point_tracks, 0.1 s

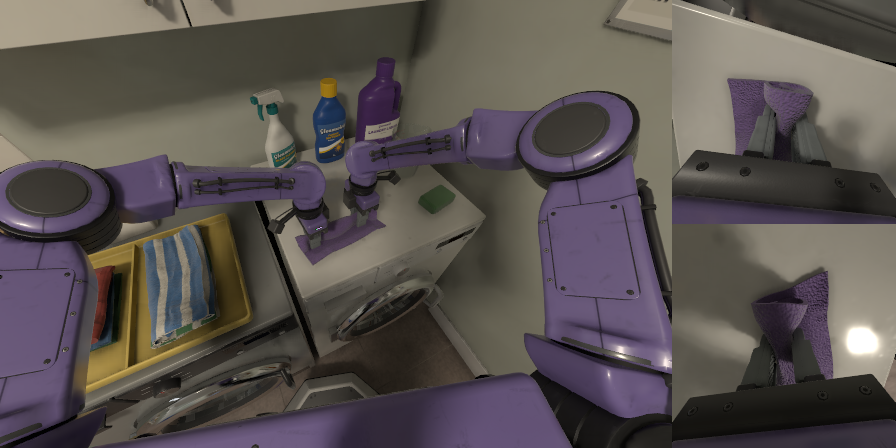R 65 -17 700, -1 61 79, 49 70 -53, 23. L -63 42 656, -1 61 79, -49 -69 53, 23. Base. Head -8 52. Camera 564, 0 -61 -79
0: (361.0, 187.3, 0.605)
1: (353.4, 212.3, 0.711)
2: (361.3, 222.4, 0.689)
10: (308.1, 209.5, 0.561)
11: (308.3, 232.7, 0.668)
12: (315.2, 244.1, 0.645)
base: (0.000, 0.000, 0.000)
head: (-0.140, 0.909)

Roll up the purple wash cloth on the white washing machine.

0: (365.9, 192.0, 0.592)
1: (353.7, 211.0, 0.705)
2: (361.2, 222.4, 0.689)
10: (311.6, 214.7, 0.549)
11: (308.1, 231.2, 0.662)
12: (315.1, 243.7, 0.646)
head: (-0.138, 0.909)
